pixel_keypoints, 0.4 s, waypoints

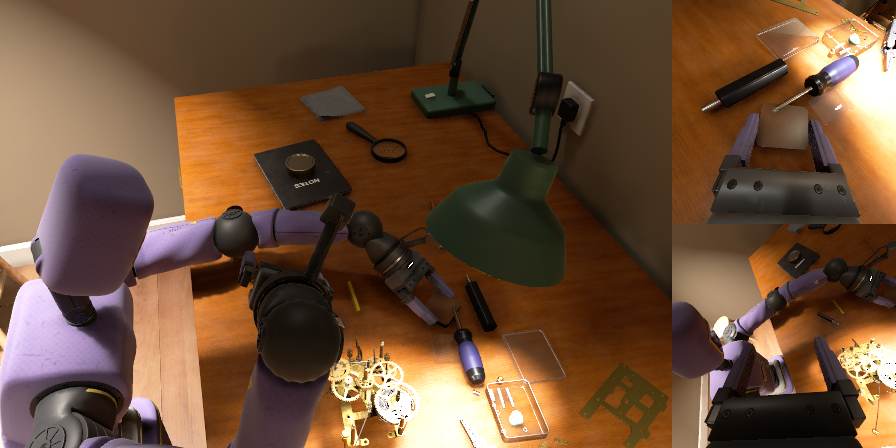R -58 52 597, -17 -22 96, 92 30 23, 68. L 172 135 914, 70 71 0, -56 56 -61, 56. Camera 1494, 0 -74 -68

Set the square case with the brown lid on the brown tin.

R457629500408552500483586500 L536504500576599502595560499
